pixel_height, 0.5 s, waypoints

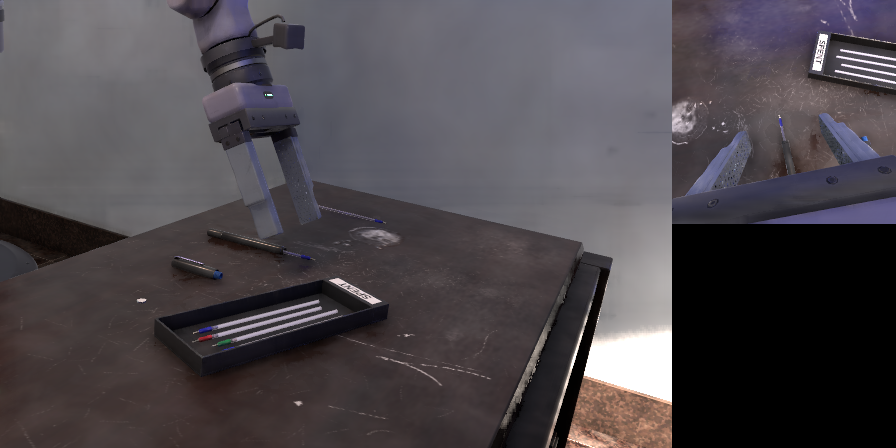R -27 214 679, 42 87 -25, -40 -7 -91, 83. Camera 259, 3 30 95, 99 -11 0

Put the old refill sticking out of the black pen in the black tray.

R295240020496499496431
